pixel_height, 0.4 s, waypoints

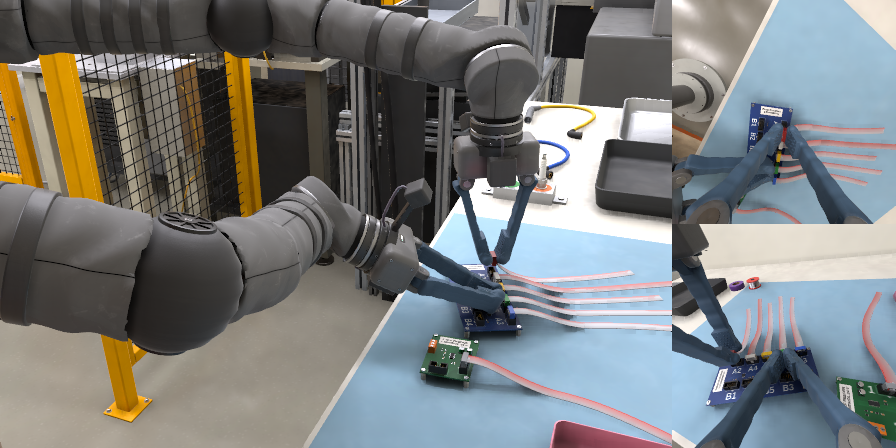R 178 475 739, 88 47 0, 0 0 -100, 0. L 197 456 820, 5 100 0, 100 -5 1, 5. Camera 505, -1 44 90, 100 3 0

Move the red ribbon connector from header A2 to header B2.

R486310008499500503500 L485254047500500500495
